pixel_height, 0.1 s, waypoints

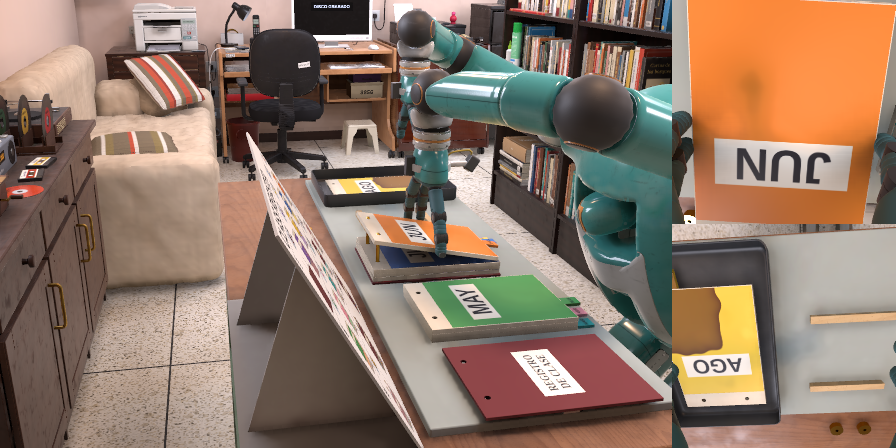R 156 347 1419, 1 100 1, 18 0 -98, 126, tips 0 -91 135, 12 90 136, -12 91 136. L 152 420 1118, -1 100 1, 16 1 -99, 126, tips 0 81 142, 12 -80 142, -12 -81 142. Base. Camera 488, 0 34 94, 100 0 0

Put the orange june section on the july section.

R411146140t500500500i500500500m500500500 L426244045500500500498t500494503i500506503m500505503 B500500500
